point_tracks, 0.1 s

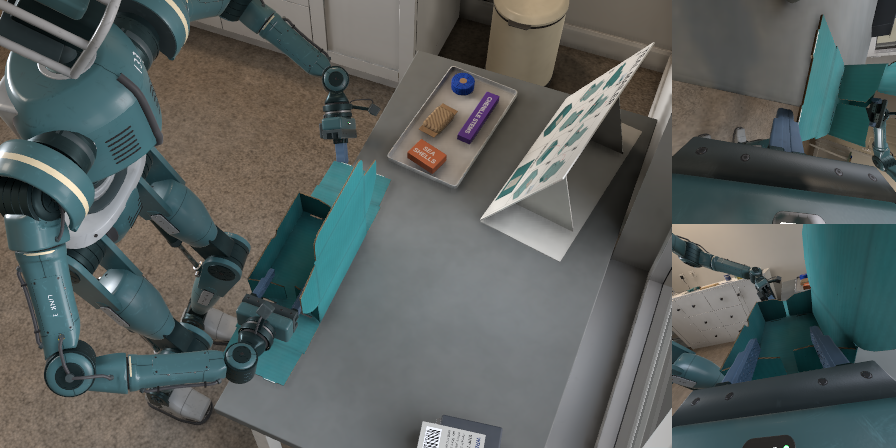R -96 117 1692, 39 -68 62, 92 30 -25, 71. L 17 -126 1964, 9 99 6, -33 9 -94, 0. Base. Camera 2322, -5 -56 -83
0: (260.6, 326.3, 1.618)
1: (267.1, 274.1, 1.703)
2: (307.9, 288.4, 1.680)
10: (337.7, 117.5, 1.956)
11: (341.0, 169.1, 1.955)
12: (343.7, 168.8, 1.973)
base: (0.000, 0.000, 0.000)

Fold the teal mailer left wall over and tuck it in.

0: (260.8, 328.9, 1.623)
1: (267.4, 277.2, 1.710)
2: (308.3, 292.3, 1.688)
10: (336.7, 118.2, 1.949)
11: (339.8, 169.9, 1.948)
12: (342.5, 169.7, 1.966)
